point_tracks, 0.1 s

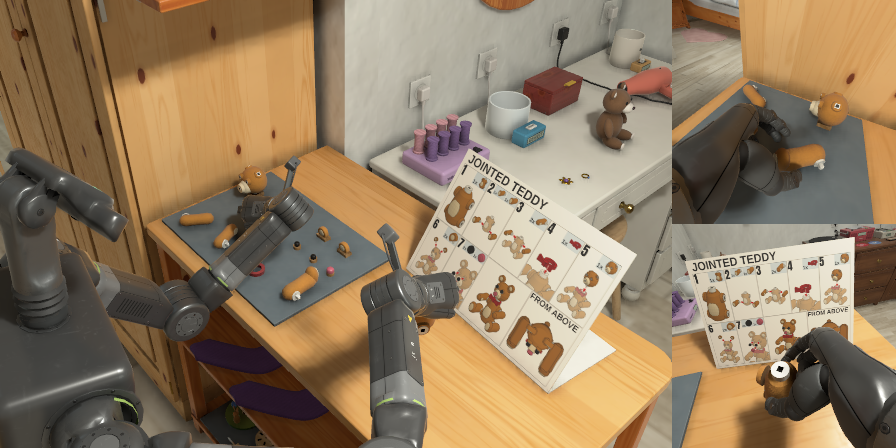R 157 121 1255, -13 20 97, 98 -13 16, 34, tips 14 11 125, 15 75 126, 6 45 63, -10 42 57, -22 42 51. L -161 -30 1640, 16 14 98, 98 12 -17, 49, tips 15 -15 124, 24 -79 125, 6 -79 125, -10 -40 66, -21 -39 60. Base. Camera 1028, -1 -80 -61
0: (440.7, 282.6, 1.138)
1: (407.7, 292.3, 1.251)
2: (436.6, 287.9, 1.259)
3: (0.014, 0.011, 0.125)
4: (0.015, 0.075, 0.126)
5: (0.006, 0.045, 0.063)
6: (-0.010, 0.042, 0.057)
7: (-0.022, 0.042, 0.051)
10: (252.7, 201.5, 1.523)
11: (280.6, 211.9, 1.634)
12: (252.5, 208.4, 1.646)
13: (0.015, -0.015, 0.124)
14: (0.024, -0.079, 0.125)
15: (0.006, -0.079, 0.125)
16: (-0.010, -0.040, 0.066)
17: (-0.021, -0.039, 0.060)
base: (0.000, 0.000, 0.000)

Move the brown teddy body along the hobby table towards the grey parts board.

0: (407.8, 282.8, 1.142)
1: (389.2, 289.8, 1.259)
2: (410.3, 289.3, 1.260)
3: (0.016, 0.030, 0.123)
4: (0.017, 0.057, 0.122)
6: (-0.010, 0.042, 0.056)
7: (-0.021, 0.042, 0.051)
10: (252.7, 201.4, 1.523)
11: (280.6, 211.9, 1.634)
12: (252.5, 208.4, 1.646)
14: (0.024, -0.078, 0.126)
